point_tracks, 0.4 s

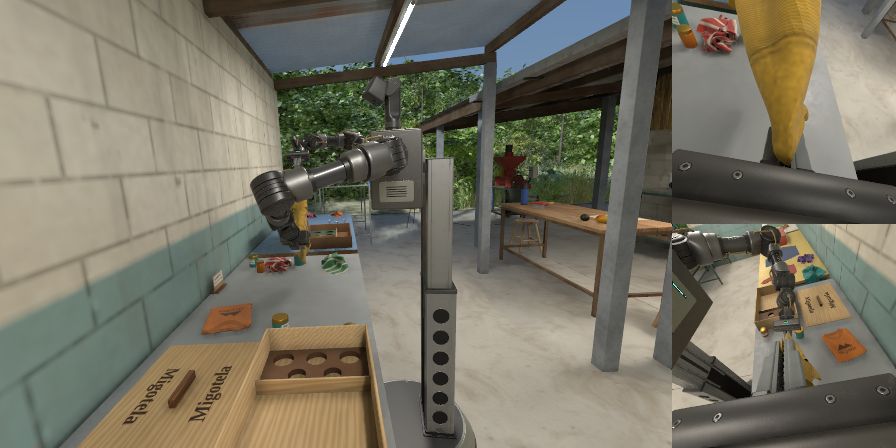R -188 -280 1519, 2 60 -80, -100 6 2, 4. L -145 95 1349, 18 41 89, 98 -2 -19, 3. Base. Camera 602, -5 -98 -19
0: (297.6, 153.9, 1.614)
1: (298.2, 164.5, 1.518)
2: (293.3, 164.8, 1.519)
10: (292.5, 234.6, 1.242)
11: (303.5, 245.4, 1.347)
12: (298.4, 245.4, 1.351)
base: (0.000, 0.000, 0.000)

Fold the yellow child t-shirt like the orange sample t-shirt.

0: (299.9, 159.4, 1.655)
1: (300.2, 169.3, 1.557)
2: (296.1, 169.5, 1.557)
10: (289.8, 218.3, 1.182)
11: (299.0, 234.7, 1.281)
12: (294.1, 234.9, 1.283)
